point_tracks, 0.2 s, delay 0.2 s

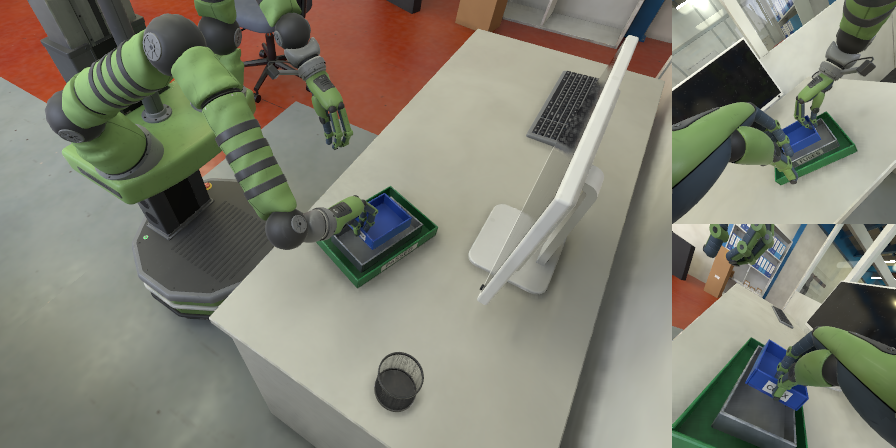R 53 13 935, 32 39 86, 73 -68 3, 2, tips 15 34 146, 23 51 144, 6 51 144. L -8 -199 956, 14 73 67, -63 -46 63, 18, tips 15 -25 146, 23 -58 144, 6 -58 144. Camera 1578, 0 -62 -79
0: (341.9, 206.9, 0.831)
1: (354.3, 231.7, 0.935)
2: (361.1, 225.4, 0.935)
3: (0.015, 0.034, 0.146)
4: (0.023, 0.051, 0.144)
5: (0.006, 0.051, 0.144)
10: (323.6, 91.9, 0.876)
11: (326.7, 137.1, 0.968)
12: (336.6, 142.3, 0.944)
13: (0.015, -0.025, 0.146)
14: (0.023, -0.058, 0.144)
15: (0.006, -0.058, 0.144)

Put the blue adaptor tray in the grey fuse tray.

0: (342.2, 209.3, 0.839)
1: (355.0, 233.1, 0.943)
2: (361.1, 227.2, 0.943)
3: (0.017, 0.045, 0.145)
4: (0.022, 0.045, 0.141)
5: (0.006, 0.046, 0.142)
10: (323.6, 91.9, 0.876)
11: (326.8, 137.1, 0.968)
12: (336.6, 142.3, 0.944)
13: (0.015, -0.024, 0.146)
